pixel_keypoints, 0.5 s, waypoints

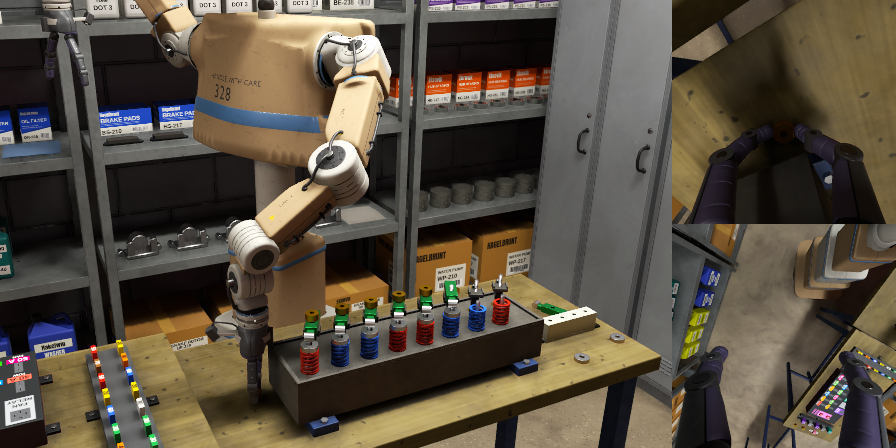R -618 -339 1589, 0 93 36, 78 23 -59, 126, tips 0 -74 146, 0 74 147. L -153 317 1318, 0 93 35, -2 -35 93, 23, tips 0 20 146, 0 -20 147. Base. Camera 1582, 0 -93 -35

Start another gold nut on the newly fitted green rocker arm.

R225198500 L416650495419727488418739502t500479490i500531485 B500500500
